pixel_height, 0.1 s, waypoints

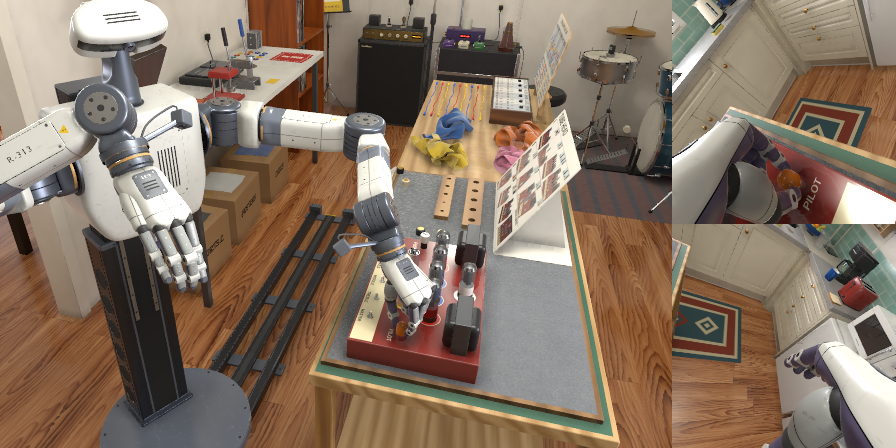R -225 452 651, 0 100 0, 70 0 -71, 96, tips 15 -12 123, 21 106 124, 4 106 125, -13 107 122, -28 104 102. L 139 700 791, -1 100 -2, -63 1 77, 7, tips 15 -32 124, 15 -62 125, 7 -45 63, -10 -42 57, -22 -41 51. Base. Camera 788, 1 51 86, 100 -2 0

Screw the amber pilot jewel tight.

R174258336 L402326089499543499493t502484495i503517494m500500500r499499500l500500500 B500501500
